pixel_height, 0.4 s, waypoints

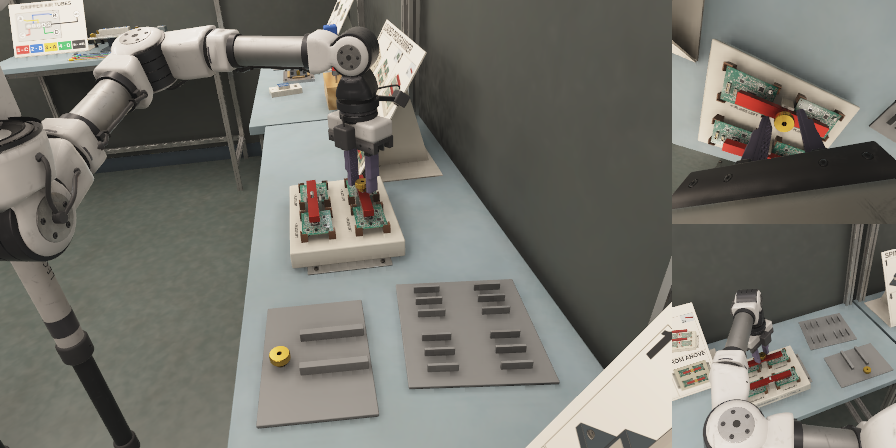R 17 384 776, 0 100 1, 67 0 -74, 36. Base. Camera 474, -4 52 86, 100 8 0

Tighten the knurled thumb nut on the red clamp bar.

R361181089499390499500 B500500500
